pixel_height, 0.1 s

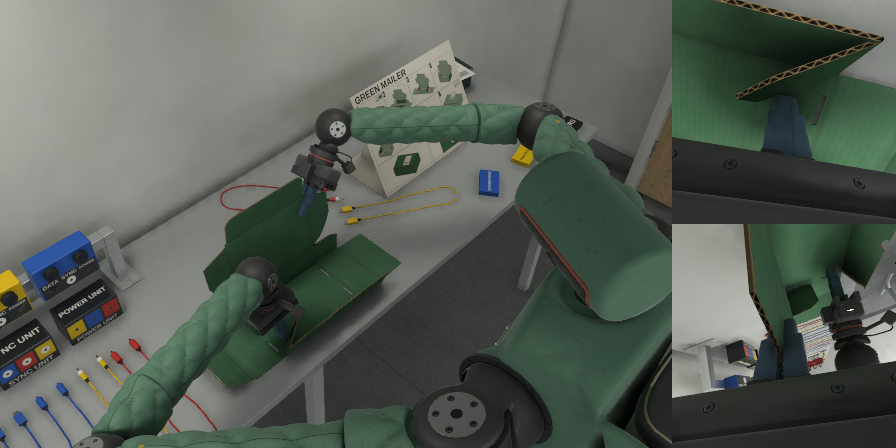R -86 1103 1145, -38 75 -54, 69 -16 -71, 3. L -124 1273 917, 21 98 3, -70 18 -69, 0. Base. Camera 1296, 0 71 71, 100 0 0

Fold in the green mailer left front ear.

R300213185500500500498 L280326031500500500501
